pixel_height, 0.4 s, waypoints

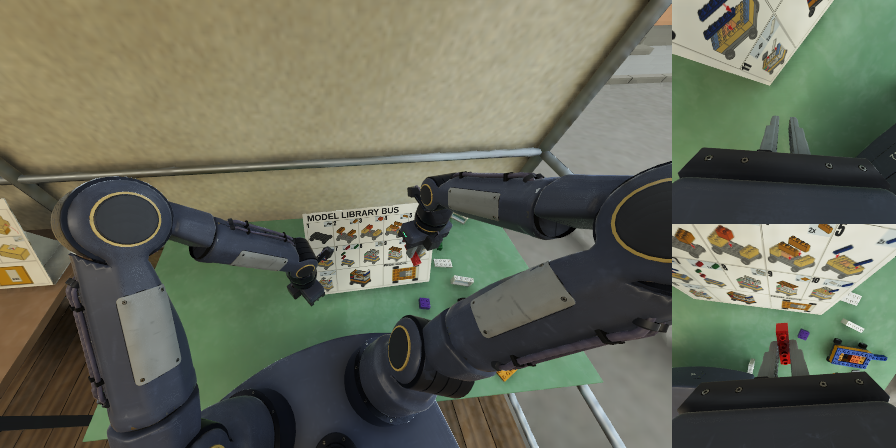R 213 551 340, 0 100 0, 94 0 34, 15. L -80 682 267, 0 100 0, 66 0 -75, 14. Base. Camera 804, 0 79 62, 100 0 0

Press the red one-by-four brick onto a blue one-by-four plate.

R413251253500500500485 L307295122501500500500 B437416449
